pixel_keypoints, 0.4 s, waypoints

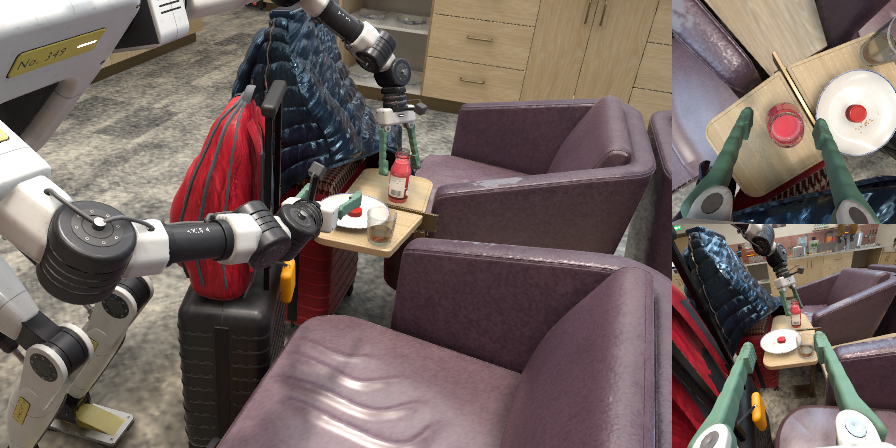R -8 -57 1300, 29 -29 91, 95 16 -26, 90. L 173 -155 1720, 10 96 24, -86 21 -47, 92. Camera 1361, 6 -87 -49

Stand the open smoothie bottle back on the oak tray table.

R476481500 L558299484544371484578362484
